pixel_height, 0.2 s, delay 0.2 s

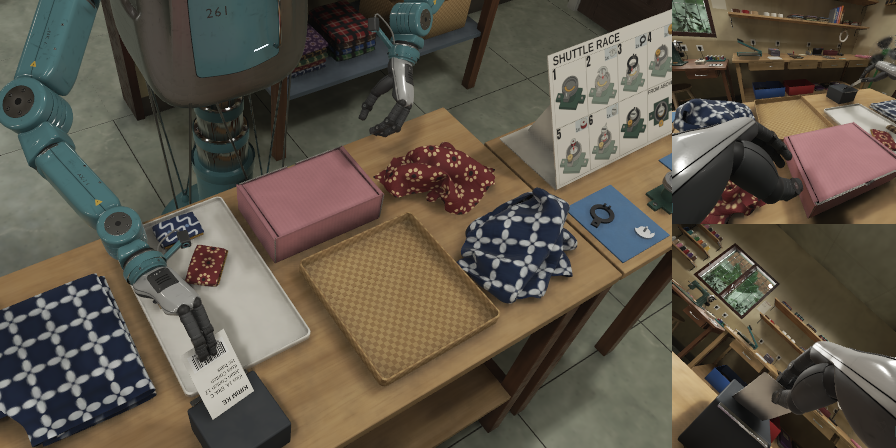R -134 862 469, 42 73 -54, 45 -69 -57, 0, tips 15 43 124, 22 53 125, 4 55 125. L 133 861 1002, -60 75 -27, -53 -12 84, 28, tips 15 -26 125, 21 -69 125, 4 -68 126. Base. Camera 1012, 6 76 64, 100 -7 0

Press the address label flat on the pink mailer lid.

R201293180503471500500t501511496i499490496m500496498 L368125150501500496487t500489498i500508499m500506499 B500500500
